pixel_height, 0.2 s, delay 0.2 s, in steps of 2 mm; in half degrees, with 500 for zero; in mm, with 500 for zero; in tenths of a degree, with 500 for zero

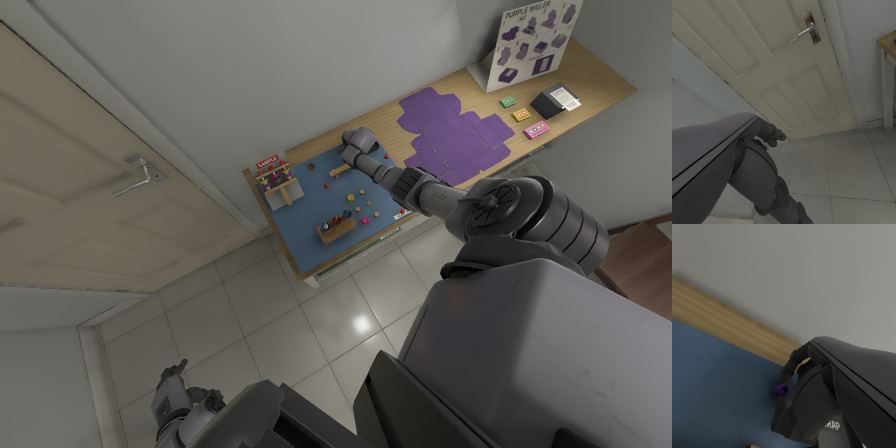R 53 888 633, 0 100 0, -25 0 97, 4, tips 16 31 108, 22 56 110, 5 44 70, -11 40 63, -27 38 56. L -347 695 -182, 0 100 0, 86 0 -51, 96, tips 15 12 123, 26 -105 124, 5 -106 125, -16 -106 122, -40 -102 103. Base. Camera 1710, 0 95 32, 100 0 0

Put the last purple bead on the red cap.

R348146423500500500496t501504499i500496498m500500496r500501497l500501498 L197379508 B500500500
